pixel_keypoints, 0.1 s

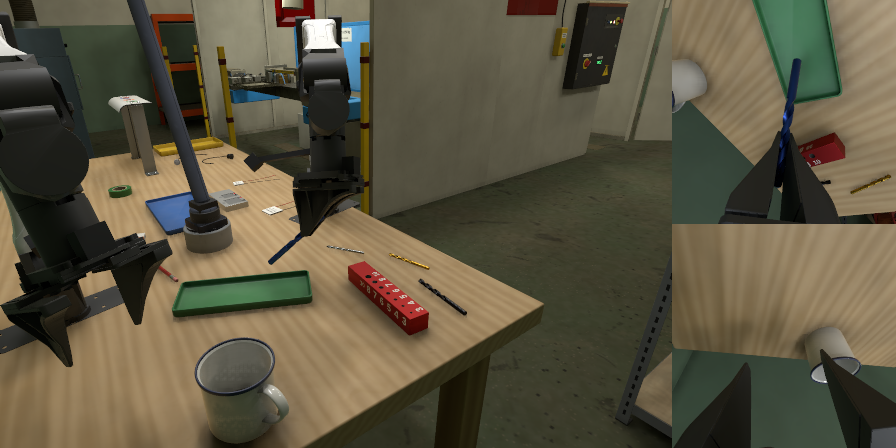R -253 120 448, 35 92 20, 52 -36 77, 75. L -49 9 683, 3 100 6, 40 -6 92, 9. Camera 1230, -3 -91 -41

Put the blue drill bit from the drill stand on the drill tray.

L464404494463512497458514509
